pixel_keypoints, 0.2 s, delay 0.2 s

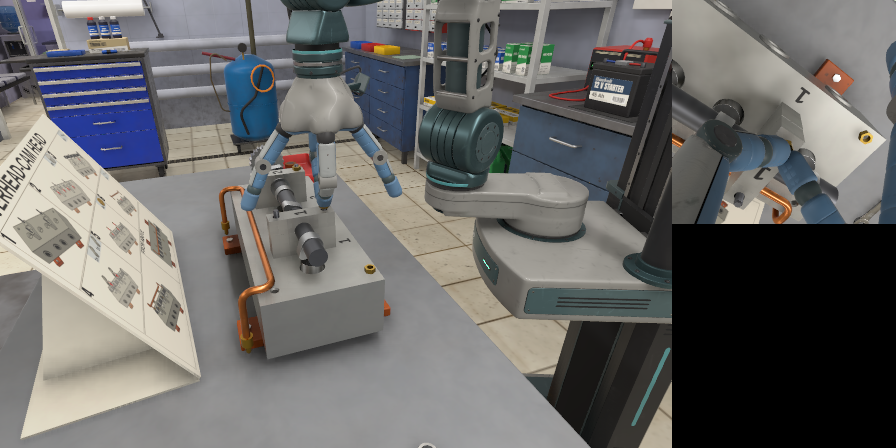R -18 -40 578, 2 89 46, 17 45 -88, 0, tips 0 -7 153, 102 0 154, 0 7 153, -102 0 154. Base. Camera 413, -3 -88 -47

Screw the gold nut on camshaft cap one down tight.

R483330502491457498481463507t500524481i498500501m500463466r502500501 B500500500
